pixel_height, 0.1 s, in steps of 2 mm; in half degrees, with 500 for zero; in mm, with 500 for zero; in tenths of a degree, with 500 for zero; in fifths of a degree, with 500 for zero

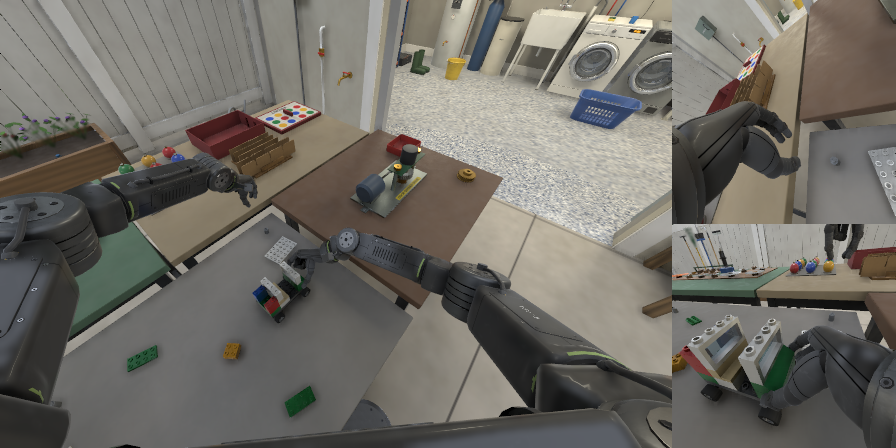R -116 619 337, -46 71 -53, -75 1 66, 40, tips 13 3 105, 13 74 106, 5 38 53, -9 36 47, -18 35 42. L -267 512 546, 0 100 0, -10 0 -99, 28, tips 13 -19 104, 20 -59 106, 6 -60 105, -9 -34 55, -18 -33 50. Base. Head -4 49. Camera 1431, 0 75 66, 100 0 0

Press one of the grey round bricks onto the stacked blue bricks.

R295275406500500500485t501513500i501487500m500500500r500500500l501499501 L251202452t500500500i500500500m500500500r500500500l500500500 B500500500
